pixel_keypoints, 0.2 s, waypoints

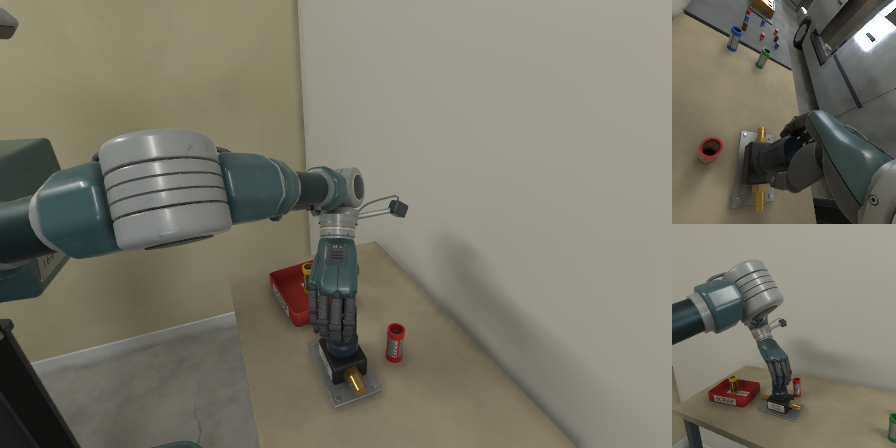R 14 161 589, 1 89 46, -7 46 -88, 56, tips 15 11 124, 21 82 126, 4 82 125, -13 82 122, -27 84 109. Base. Camera 535, -1 -89 -46

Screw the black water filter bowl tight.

R507551502499620494516659511t500500500i500501500m500500500r500500500l500500500 B500500500
